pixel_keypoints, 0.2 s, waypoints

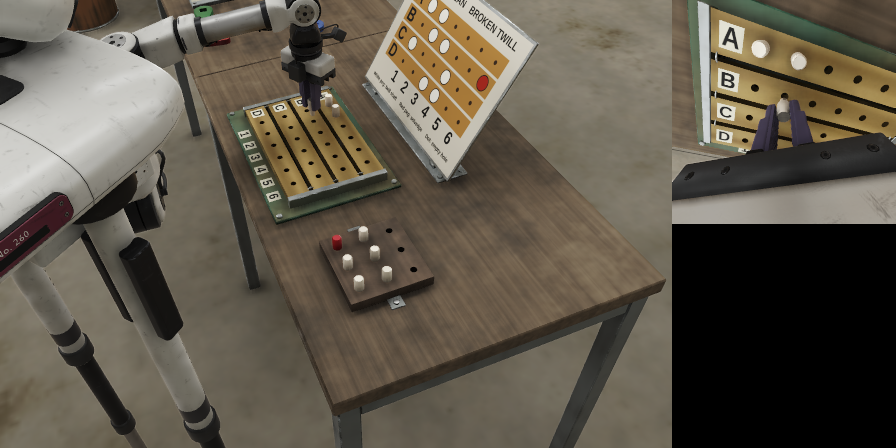R -54 -266 1367, 5 70 71, 78 42 -47, 16. Base. Camera 1722, -5 -70 -71

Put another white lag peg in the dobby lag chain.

R471260512472329508479333514 B500500500
